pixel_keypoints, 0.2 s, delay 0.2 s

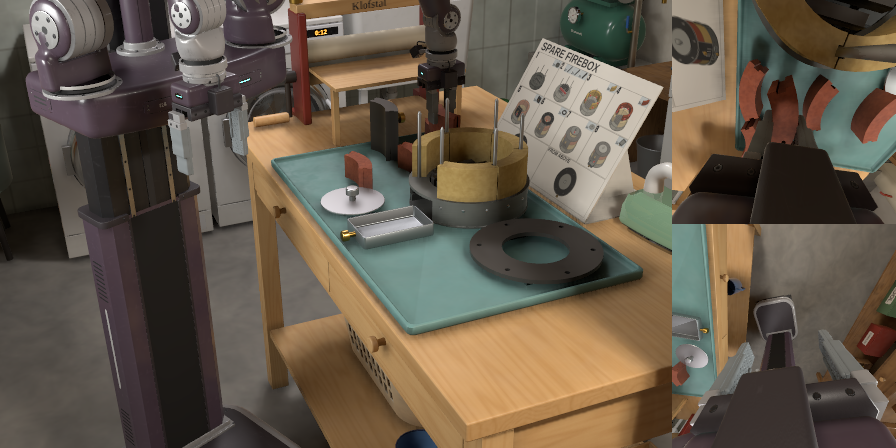R -189 -106 1326, 4 89 45, -72 33 -61, 94. L 237 -244 1944, 5 89 45, -92 21 -32, 31. Base. Camera 792, -4 -89 -45

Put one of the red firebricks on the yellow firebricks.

R369284500 L605211478600293481608290477 B500500500
